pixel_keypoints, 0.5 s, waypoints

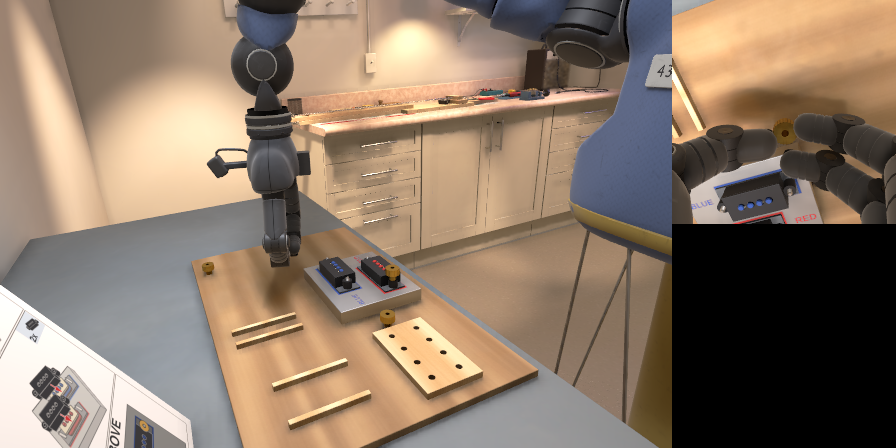R -77 48 617, 5 93 36, -5 -35 93, 7, tips 0 -17 159, 15 16 160, -15 8 159. Camera 319, -6 -93 -36

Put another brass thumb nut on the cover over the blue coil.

R464411508476532518466528499t500505498i500494498m500498499
